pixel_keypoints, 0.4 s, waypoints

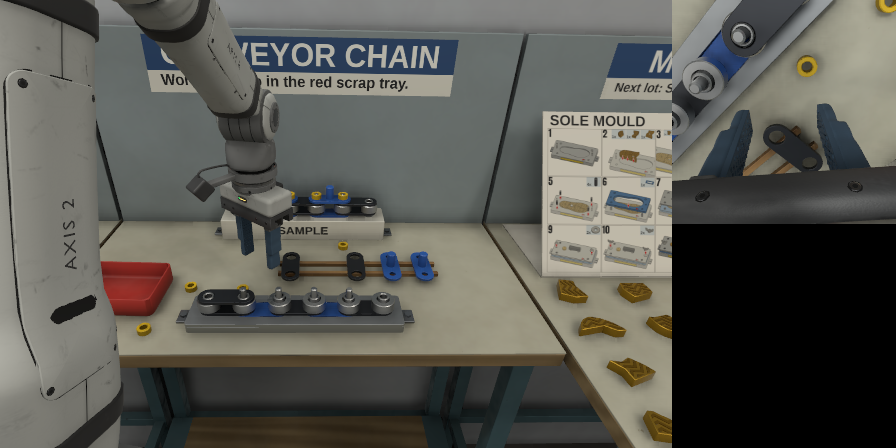R -123 47 672, -2 87 50, -78 -32 53, 50. Camera 457, 2 -87 -50

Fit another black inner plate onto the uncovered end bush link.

R445442583468538599428533552
